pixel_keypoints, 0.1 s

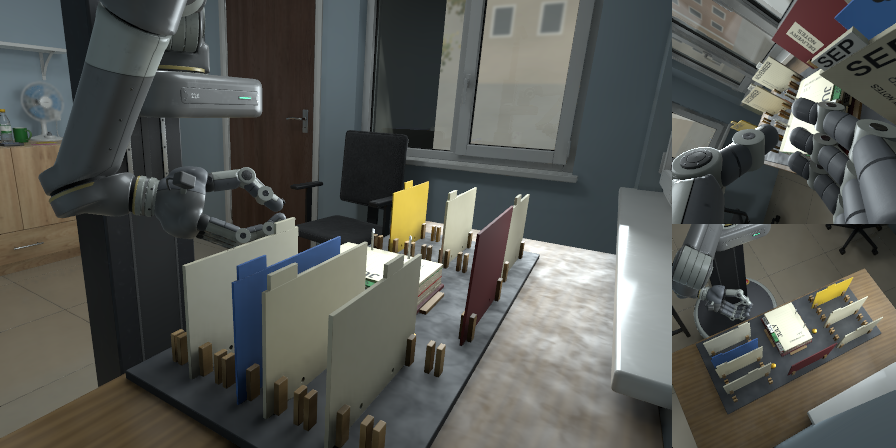R -109 -17 713, 94 13 32, -5 97 -25, 10, tips 0 -17 175, 30 16 178, 0 16 178, -30 16 178. Base. Camera 342, 4 -96 -27

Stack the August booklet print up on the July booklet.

R347443401429446430430476419t500501500i500500500m500500500r500500500
